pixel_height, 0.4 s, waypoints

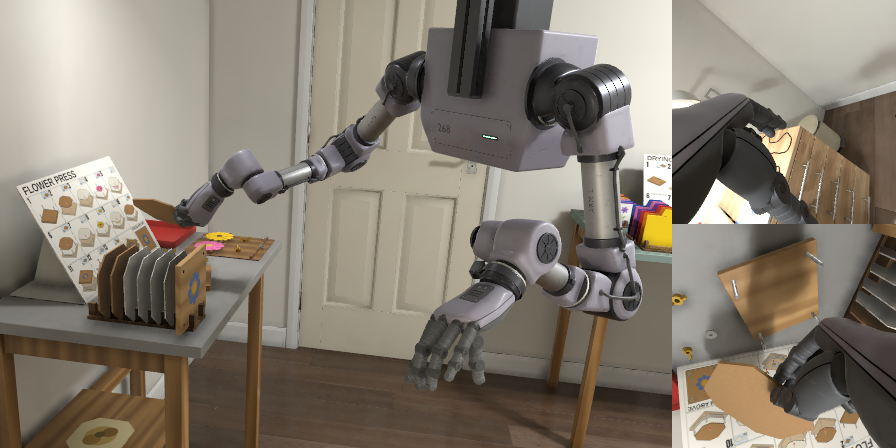R -370 437 1540, -82 24 52, -14 80 -58, 0, tips 15 39 124, 21 53 126, 5 53 125, -12 42 56, -28 40 52. L 182 426 761, -9 96 -28, 84 22 49, 96, tips 15 12 123, 26 -105 124, 5 -106 125, -16 -106 122, -40 -102 103. Base. Camera 606, 2 28 96, 100 -6 0

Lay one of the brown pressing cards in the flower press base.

R201230132552427492500t501513495i500494498m500494497r500499500l500500500 L448375180500500500500 B500500500
